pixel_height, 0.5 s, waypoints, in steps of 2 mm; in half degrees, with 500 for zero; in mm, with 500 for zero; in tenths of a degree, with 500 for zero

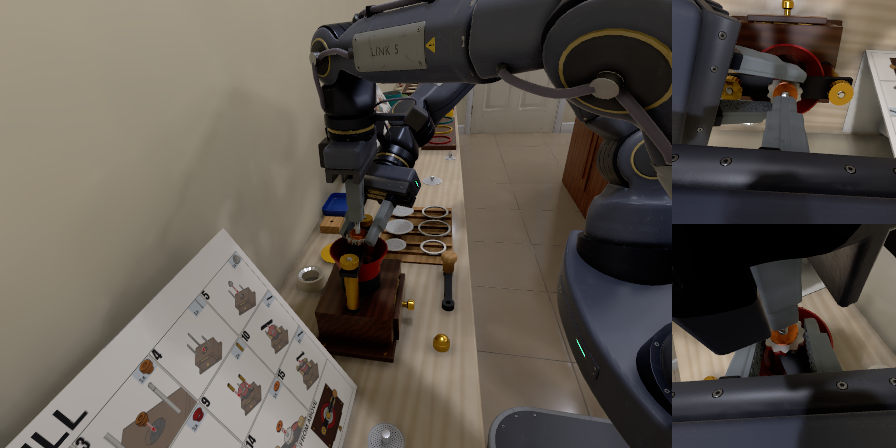R 7 312 509, -48 56 -67, -81 0 58, 37. L 6 273 507, -1 100 1, -29 1 -96, 0. Base. Camera 1285, -5 50 87, 100 9 0

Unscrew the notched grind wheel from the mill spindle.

R358233487500457500490 L356222497499500499501 B500500500
